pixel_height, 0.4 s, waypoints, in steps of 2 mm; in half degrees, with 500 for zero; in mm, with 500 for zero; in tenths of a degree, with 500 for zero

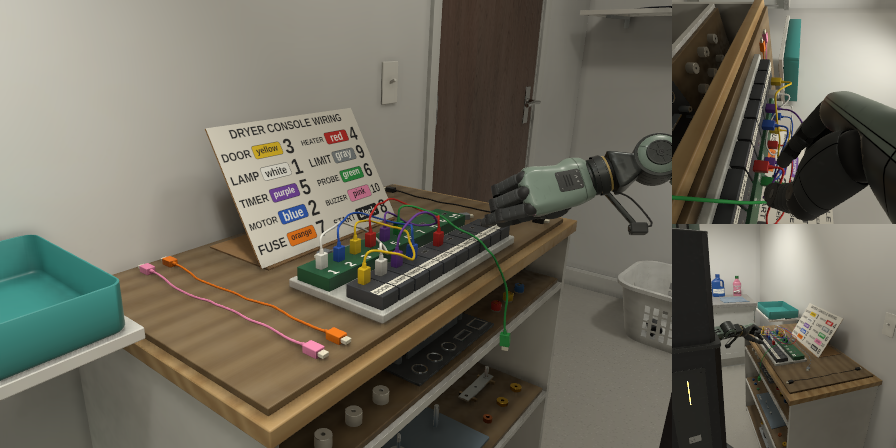R 284 304 920, -56 56 61, -80 -20 -56, 11, tips 20 35 149, 20 78 151, 8 52 90, -13 48 80. Base. Camera 1267, 0 32 95, 100 0 0

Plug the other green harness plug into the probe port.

R537262447496504482501t501499500i500500500m500500500r500500500
